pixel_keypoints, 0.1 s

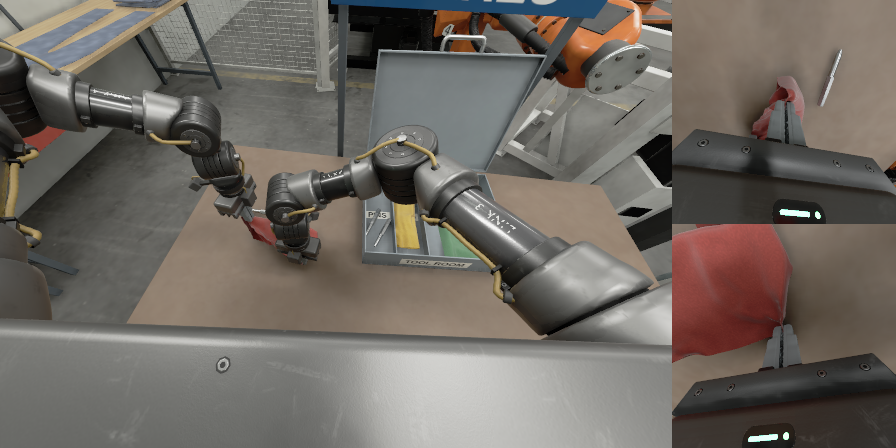R -100 108 694, 0 53 85, 97 20 -12, 2. L -250 -23 657, 0 53 85, 25 -82 51, 2. Base. Head 2 58. Camera 1493, 0 -53 -85

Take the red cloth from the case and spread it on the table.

R462522474465550478469551479 L399434478415475478413480485 E501500
